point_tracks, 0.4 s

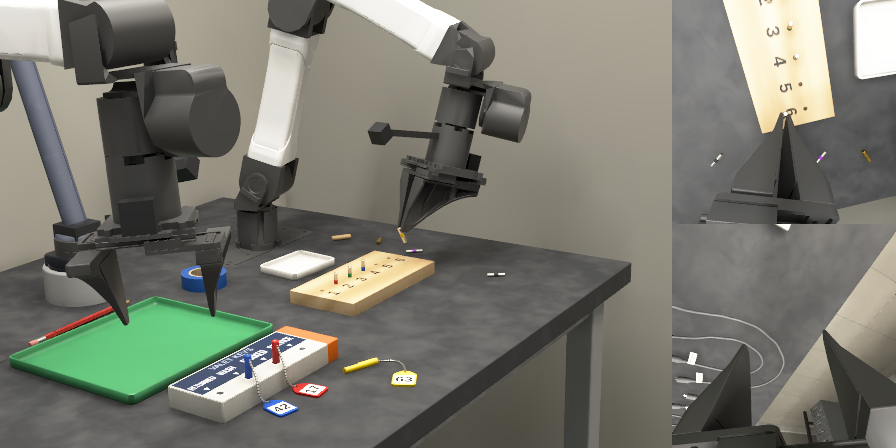R -149 74 997, 10 98 19, 99 -10 0, 75. L 94 -1 1534, -23 97 12, -51 -22 83, 4. Camera 495, -3 -96 -27
0: (150.0, 173.5, 0.974)
1: (114.5, 311.7, 0.997)
2: (220.7, 301.0, 0.996)
10: (424.0, 136.7, 1.519)
11: (398.6, 220.4, 1.544)
12: (408.2, 224.2, 1.524)

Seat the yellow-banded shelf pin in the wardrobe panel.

0: (150.2, 173.7, 0.974)
1: (114.6, 311.8, 0.997)
2: (220.7, 301.2, 0.997)
10: (429.9, 148.6, 1.548)
11: (388.4, 225.2, 1.552)
12: (395.7, 227.9, 1.535)
